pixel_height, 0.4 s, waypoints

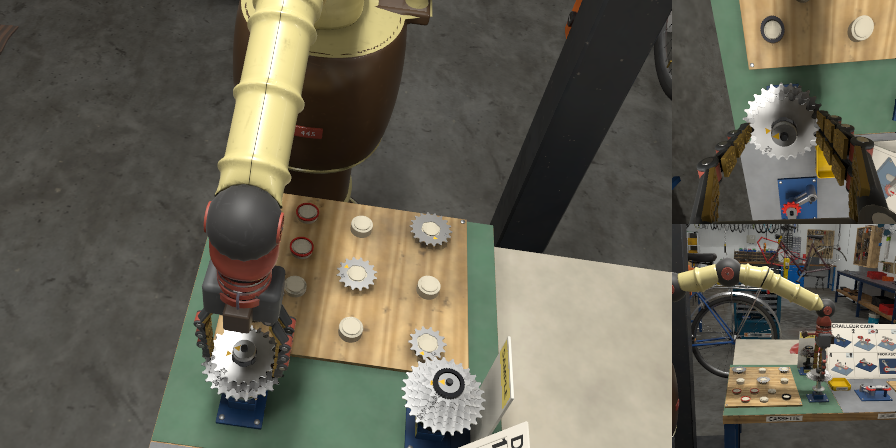R -37 890 496, 0 100 0, 99 0 -13, 86. Base. Camera 1023, 8 77 63, 100 -10 0

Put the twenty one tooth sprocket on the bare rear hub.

R243353125500500500493 B500500500
